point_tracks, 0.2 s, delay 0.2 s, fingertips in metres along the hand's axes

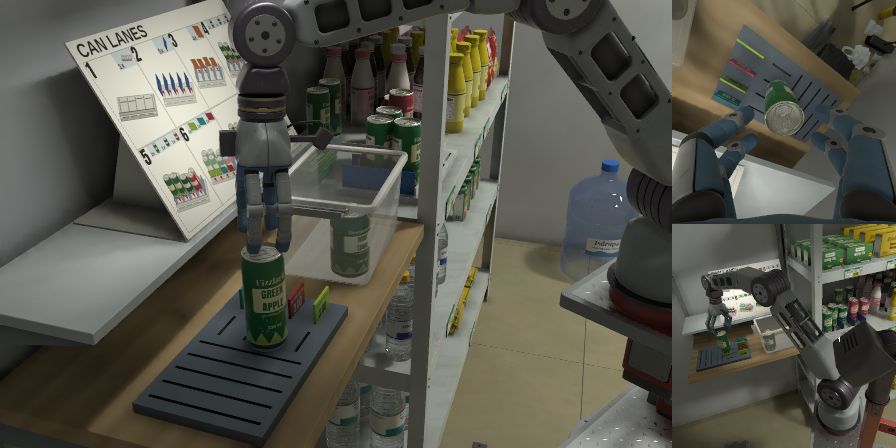R -96 10 924, -3 95 32, 26 31 -91, 65, tips 18 -40 146, 18 40 147, -18 40 146, -18 -41 146. Base. Camera 600, -1 -90 -44
0: (261.1, 140.2, 0.886)
1: (256.8, 220.5, 0.963)
2: (267.2, 241.4, 0.886)
3 thumb: (0.018, -0.040, 0.146)
4 index: (0.018, 0.040, 0.147)
5 middle: (-0.018, 0.040, 0.146)
6 ring: (-0.018, -0.041, 0.146)
base: (0.000, 0.000, 0.000)

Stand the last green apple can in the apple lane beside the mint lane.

0: (287.0, 143.6, 0.921)
1: (283.7, 231.5, 0.975)
2: (256.8, 235.2, 0.894)
3 thumb: (0.018, -0.041, 0.146)
4 index: (0.018, 0.041, 0.147)
5 middle: (-0.018, 0.041, 0.146)
